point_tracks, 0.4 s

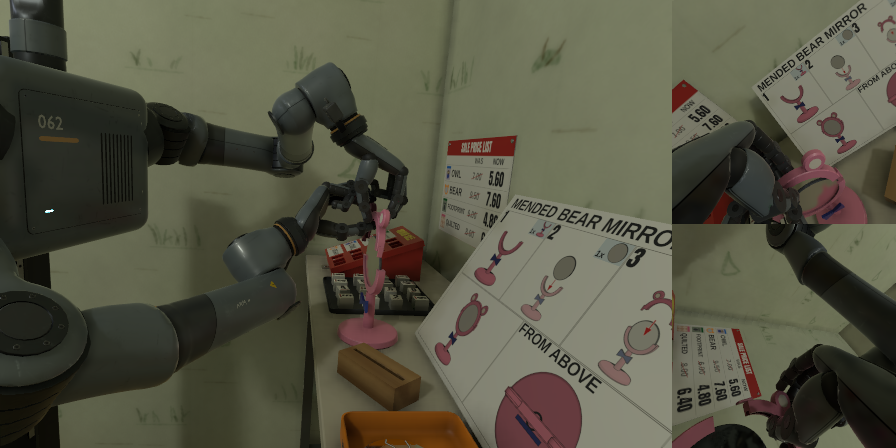R 55 -20 698, 99 4 16, -5 -86 50, 31, tips 17 23 123, 26 70 125, 6 69 125, -14 43 56. L 74 -15 663, -7 98 16, -99 -5 -14, 13, tips 16 -27 124, 24 -55 125, 6 -57 125, -13 -40 66. Base. Camera 309, 7 -98 -17
0: (298.2, 209.0, 0.678)
1: (367.2, 224.3, 0.685)
2: (364.6, 200.1, 0.710)
3: (0.017, 0.023, 0.123)
4: (0.026, 0.070, 0.125)
5: (0.006, 0.069, 0.125)
6: (-0.014, 0.043, 0.056)
10: (385.6, 141.6, 0.644)
11: (369.5, 213.4, 0.661)
12: (388.3, 214.4, 0.666)
13: (0.016, -0.027, 0.124)
14: (0.024, -0.055, 0.125)
15: (0.006, -0.057, 0.125)
16: (-0.013, -0.040, 0.066)
base: (0.000, 0.000, 0.000)

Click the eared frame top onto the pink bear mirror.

0: (298.3, 209.0, 0.678)
1: (366.8, 220.6, 0.689)
2: (365.0, 203.5, 0.706)
3: (0.016, 0.033, 0.121)
4: (0.026, 0.064, 0.124)
5: (0.006, 0.065, 0.123)
6: (-0.013, 0.042, 0.057)
10: (385.6, 141.7, 0.644)
11: (373.1, 213.7, 0.662)
12: (384.6, 214.3, 0.665)
13: (0.018, -0.045, 0.119)
14: (0.023, -0.044, 0.121)
15: (0.006, -0.049, 0.121)
16: (-0.013, -0.040, 0.064)
